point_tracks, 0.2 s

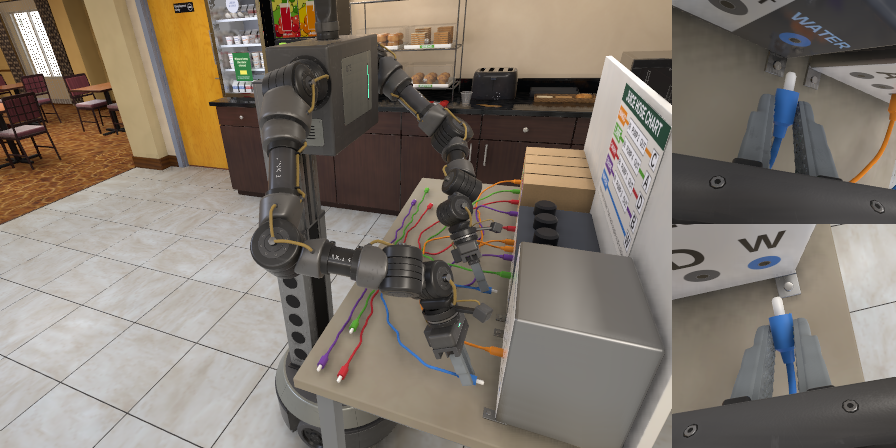R 259 298 780, 39 92 10, -44 28 -86, 17. L 379 160 1013, 31 94 -16, -36 -4 -93, 17. Base. Camera 715, -7 -88 -47
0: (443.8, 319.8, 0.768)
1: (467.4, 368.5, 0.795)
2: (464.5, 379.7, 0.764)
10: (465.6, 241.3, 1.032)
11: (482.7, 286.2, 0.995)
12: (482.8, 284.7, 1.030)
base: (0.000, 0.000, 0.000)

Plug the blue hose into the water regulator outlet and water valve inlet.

0: (445.5, 323.1, 0.771)
1: (468.5, 373.5, 0.792)
2: (467.3, 379.7, 0.774)
10: (467.7, 243.8, 1.036)
11: (483.2, 288.8, 1.006)
12: (483.5, 288.0, 1.024)
